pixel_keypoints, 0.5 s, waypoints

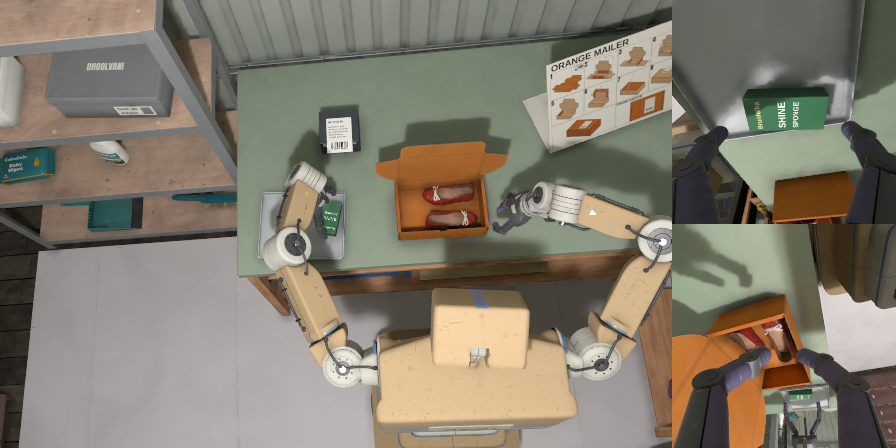R 432 -18 1725, -27 19 94, -32 91 -27, 26, tips 0 -21 146, 0 21 147. L -21 -29 1890, 31 35 89, 18 -93 31, 118, tips 0 68 146, 0 -67 147. Base. Camera 2620, -9 -32 -94

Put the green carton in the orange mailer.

R685474500663477500658500500t500500500i500500500 L480466518498455518488524517t500500500i500500500 B500500500
